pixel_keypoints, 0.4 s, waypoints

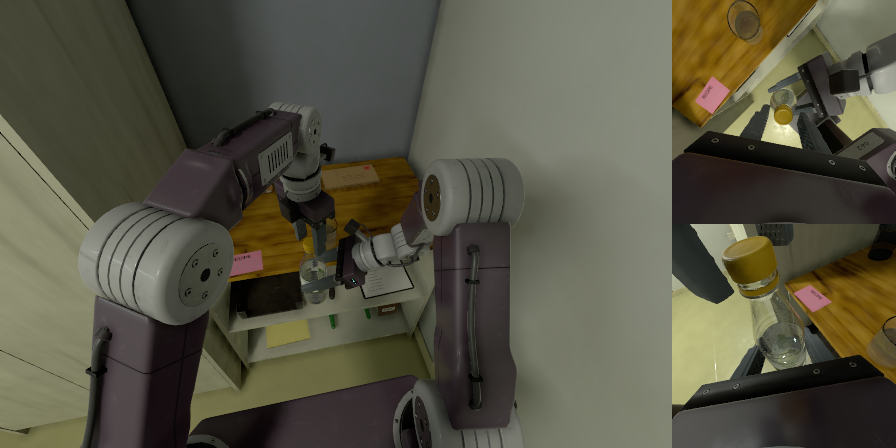R -62 125 711, -81 35 47, 8 -72 68, 60. L -54 36 616, 3 67 74, 70 52 -49, 49. Camera 1517, 0 -69 -73

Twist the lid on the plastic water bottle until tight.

R514553500471593504476557495 L470461504485539500463511501
